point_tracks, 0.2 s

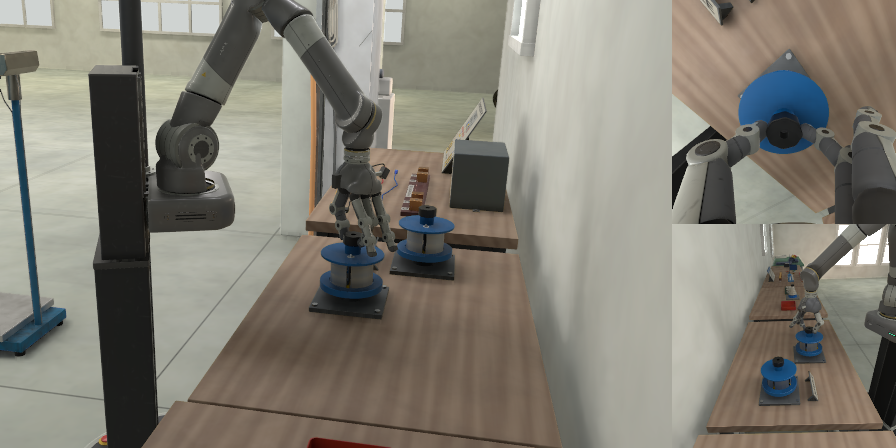R 41 25 1622, -3 95 30, 62 26 -74, 39, tips 0 -32 175, 30 103 174, 0 30 177, -30 100 174. Base. Camera 1508, 4 -95 -31
0: (354.6, 183.9, 1.585)
1: (344.4, 230.4, 1.644)
2: (360.6, 237.2, 1.600)
3: (0.000, -0.032, 0.175)
4: (0.030, 0.103, 0.174)
5: (0.000, 0.030, 0.177)
6: (-0.030, 0.100, 0.174)
base: (0.000, 0.000, 0.000)

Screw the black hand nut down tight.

0: (354.6, 183.9, 1.585)
1: (348.4, 230.9, 1.641)
2: (356.5, 236.7, 1.602)
3: (0.000, -0.005, 0.165)
4: (0.030, 0.108, 0.170)
5: (0.000, -0.011, 0.159)
6: (-0.030, 0.095, 0.176)
